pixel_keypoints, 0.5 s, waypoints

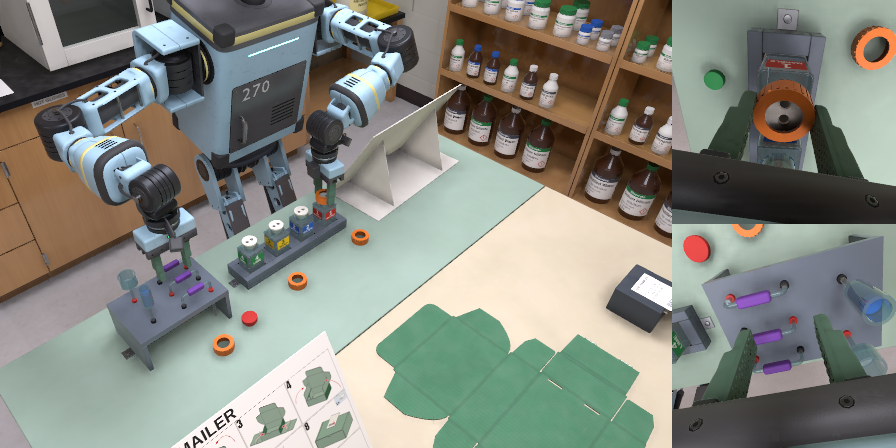R -339 91 1170, -2 76 65, -72 44 -53, 50. L -31 -79 1509, -2 76 65, 59 54 -61, 46. Base. Camera 1044, 2 -76 -65

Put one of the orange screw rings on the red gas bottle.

R328499500 L488401501483464502493448500 B500500500
